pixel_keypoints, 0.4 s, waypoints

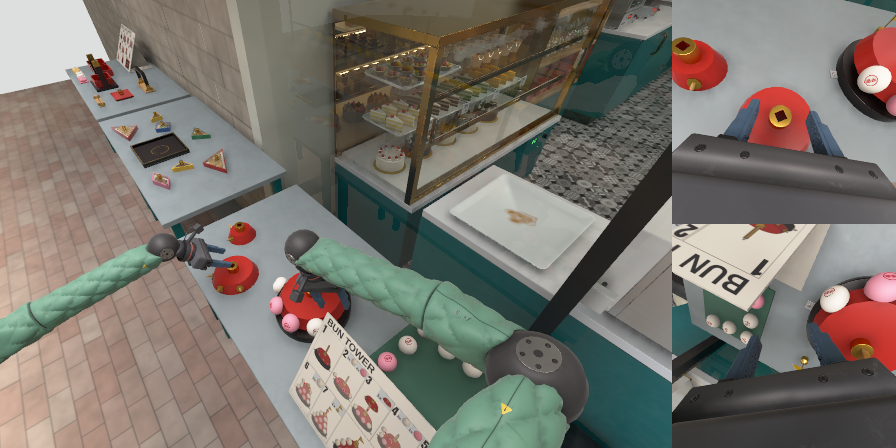R -7 214 899, 33 76 56, -90 7 44, 65. L -390 118 1168, 65 22 73, 51 59 -63, 64. Base. Camera 998, -1 -72 -69

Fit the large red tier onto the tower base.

R500564482522622478495607487 L358545509394565510386541509 B500500500
